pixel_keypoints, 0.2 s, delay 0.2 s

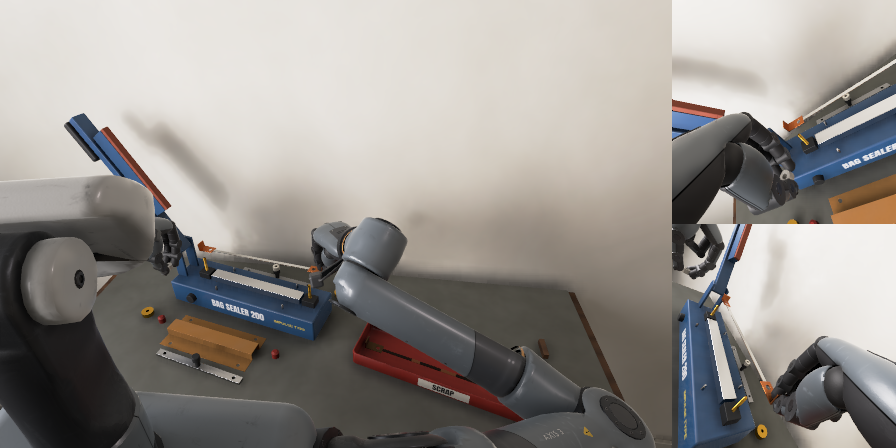R -19 81 788, -9 62 78, -41 -73 54, 0, tips 16 43 123, 24 54 124, 6 49 123, -14 43 57. L -334 80 826, 3 82 57, -16 57 -81, 8, tips 17 -34 123, 25 -59 125, 6 -59 124, -13 -41 61. Camera 673, -2 -84 -55

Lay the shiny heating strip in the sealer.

R488517517486578515482566515t504509497i499490496m500497499r500500500 L315483499329563503334553495t500497499i500501500m500502500r500500499
